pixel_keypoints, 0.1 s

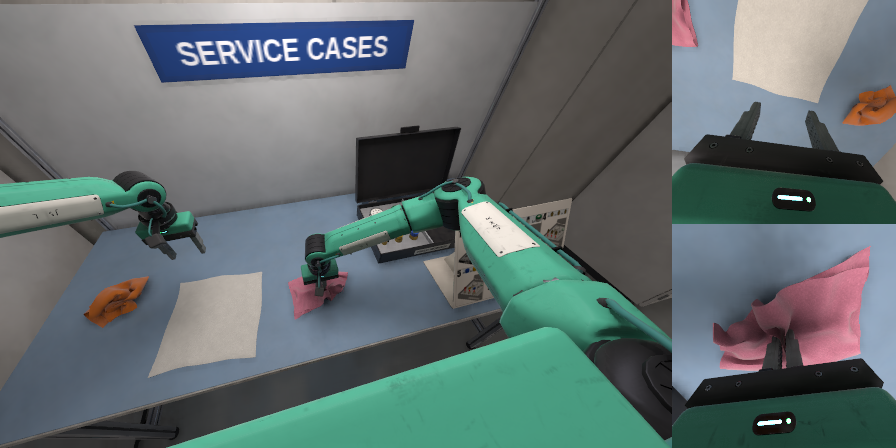R -51 216 773, 0 69 72, -97 17 -17, 6. L -411 76 619, 0 69 72, -96 20 -19, 65. Base. Head -14 46. Camera 721, 0 -70 -72

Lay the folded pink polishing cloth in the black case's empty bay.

R483564503490590504480594501 L328494501 B500500500
